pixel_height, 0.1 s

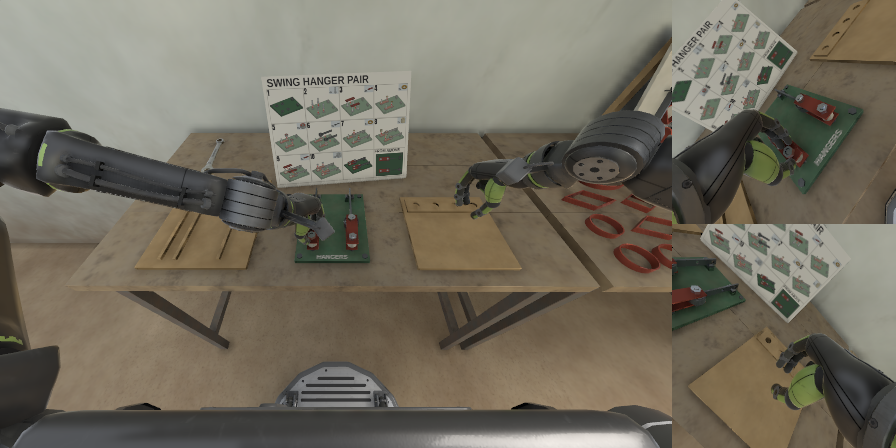R 286 343 337, 1 100 0, -25 1 97, 24, tips 15 27 124, 24 66 125, 6 66 125, -10 40 66, -21 39 59. L -58 407 313, 2 100 4, -40 4 -92, 22, tips 15 -29 124, 24 -65 125, 7 -66 125, -10 -40 66, -22 -39 59. Base. Head 0 50. Camera 463, 0 77 64, 100 0 0

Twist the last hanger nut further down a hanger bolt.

R469206119500500500499t500500500i500500500m501500500r500500500l500500499 L311232056500452500500t500500500m500500500r500500500l500500500 B500500500
